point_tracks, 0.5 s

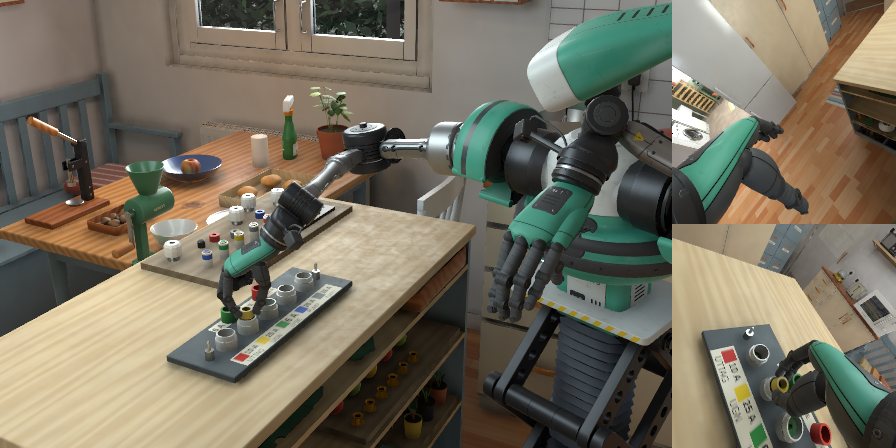R -163 154 1447, 1 92 39, -99 5 -10, 18, tips 15 30 124, 24 62 125, 6 64 125, -10 42 56, -22 42 51. L 237 82 978, 2 93 38, 77 -26 59, 96, tips 15 12 123, 21 -106 124, 4 -106 125, -13 -107 122, -28 -104 102. Base. Camera 747, -2 -93 -38
0: (242.2, 247.6, 1.400)
1: (256.0, 306.9, 1.448)
2: (235.2, 308.1, 1.445)
3: (0.015, 0.030, 0.124)
4: (0.024, 0.062, 0.125)
5: (0.006, 0.064, 0.125)
6: (-0.010, 0.042, 0.056)
7: (-0.022, 0.042, 0.051)
10: (534.7, 197.9, 0.932)
11: (556.0, 275.3, 1.012)
12: (497.0, 304.2, 0.943)
13: (0.015, 0.012, 0.123)
14: (0.021, -0.106, 0.124)
15: (0.004, -0.106, 0.125)
16: (-0.013, -0.107, 0.122)
17: (-0.028, -0.104, 0.102)
base: (0.000, 0.000, 0.000)

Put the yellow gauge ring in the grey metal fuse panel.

0: (242.4, 250.0, 1.402)
1: (252.1, 309.5, 1.450)
2: (239.4, 310.3, 1.447)
3: (0.016, 0.038, 0.122)
4: (0.023, 0.058, 0.124)
5: (0.006, 0.058, 0.123)
6: (-0.010, 0.043, 0.056)
7: (-0.021, 0.042, 0.051)
10: (534.9, 197.7, 0.932)
11: (556.1, 275.1, 1.012)
12: (497.2, 304.0, 0.944)
